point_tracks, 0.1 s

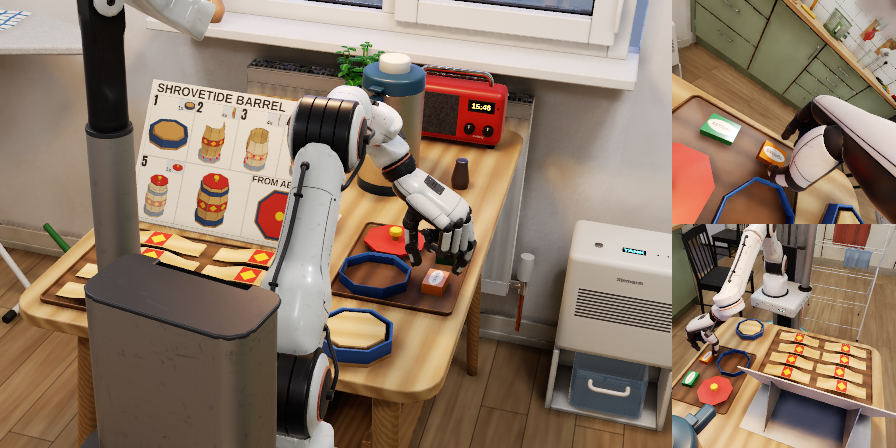R 191 71 1930, -4 89 46, 94 19 -29, 36, tips 22 27 177, 22 106 178, 9 62 106, -14 57 94, -31 56 85. Base. Camera 1772, 4 -88 -47
0: (441.4, 203.7, 1.874)
1: (421.9, 257.4, 1.938)
2: (450.2, 263.4, 1.922)
3: (0.022, 0.027, 0.177)
4: (0.022, 0.106, 0.178)
5: (0.009, 0.062, 0.106)
6: (-0.014, 0.057, 0.094)
7: (-0.031, 0.056, 0.085)
base: (0.000, 0.000, 0.000)

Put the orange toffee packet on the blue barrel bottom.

0: (441.4, 211.6, 1.880)
1: (423.1, 265.2, 1.943)
2: (449.0, 270.7, 1.928)
3: (0.022, 0.031, 0.177)
4: (0.022, 0.103, 0.178)
5: (0.008, 0.062, 0.105)
6: (-0.014, 0.058, 0.093)
7: (-0.030, 0.056, 0.084)
